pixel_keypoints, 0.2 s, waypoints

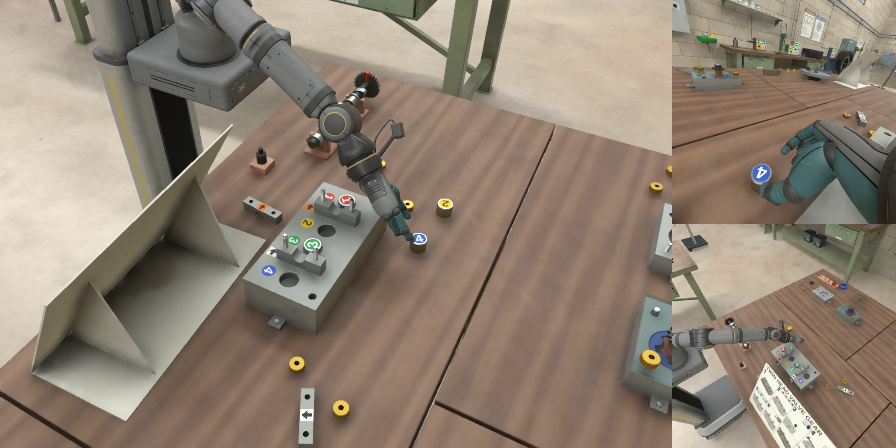R 128 4 1032, 56 57 60, 5 70 -71, 28, tips 13 11 104, 13 68 105, 5 37 62. Base. Camera 1635, 0 -71 -70

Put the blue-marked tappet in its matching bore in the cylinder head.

R539449508572493509576526506t500500500i500499500m500499500
